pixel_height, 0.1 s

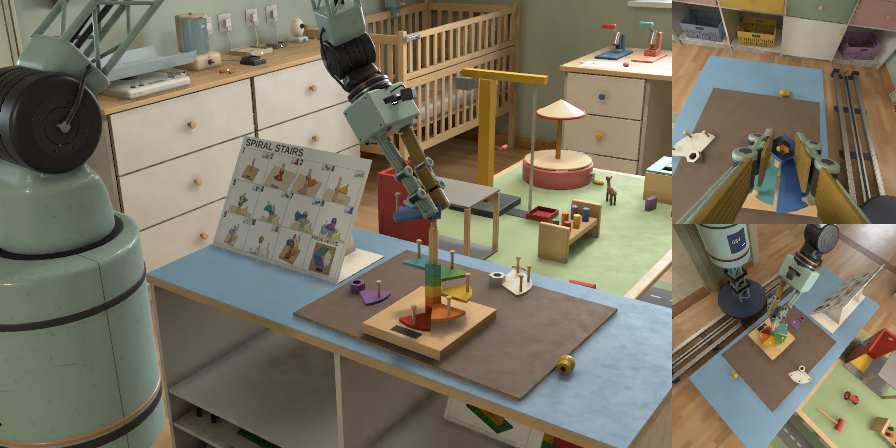R 164 559 1512, 45 80 -39, -65 0 -76, 31. Camera 839, -2 37 93, 100 4 0

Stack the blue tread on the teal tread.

R431202277500500500470
